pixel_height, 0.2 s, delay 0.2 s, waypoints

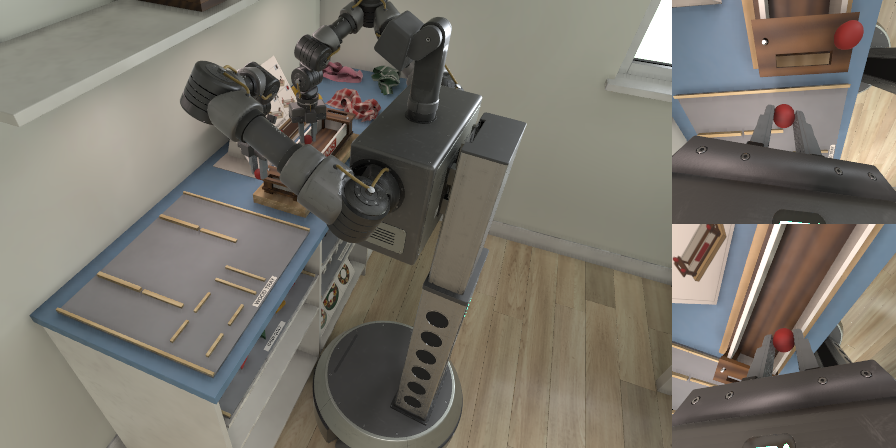R -69 777 1280, 0 100 0, 95 0 31, 27. L -202 775 1081, 0 100 0, 78 0 -63, 27. Base. Camera 948, 2 67 74, 100 -3 0

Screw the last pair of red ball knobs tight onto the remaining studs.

R323122177500466500473 L266152185501473500473 B500500500
